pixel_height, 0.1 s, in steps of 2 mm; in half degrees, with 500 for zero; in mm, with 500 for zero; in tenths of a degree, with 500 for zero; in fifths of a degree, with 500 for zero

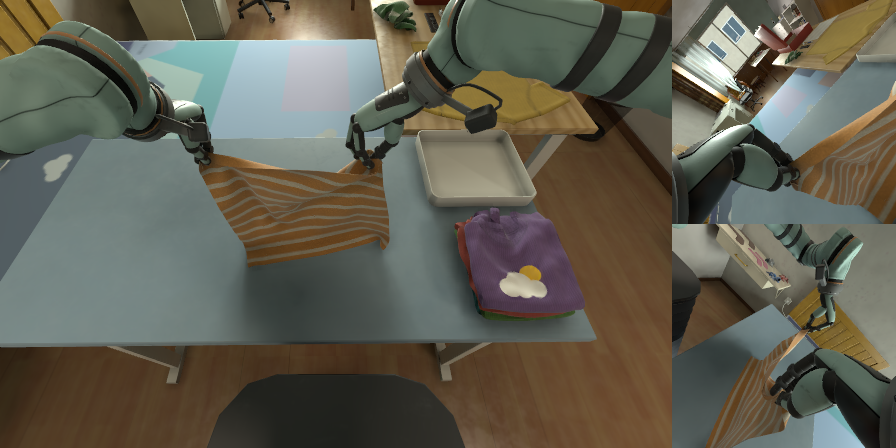R 53 315 319, 0 100 0, -100 0 7, 0, tips 9 38 102, 19 41 103, 3 48 106. L -201 326 340, 0 100 0, 0 0 -100, 0, tips 16 -35 104, 18 -44 106, 4 -33 102. Base. Head 0 50. Camera 1371, 0 83 55, 100 0 0

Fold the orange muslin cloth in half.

R369159522500500500500t507521489i497488493m501489495 L208155517501500500500t501473485i497524487m500504498 B500500500 E500499
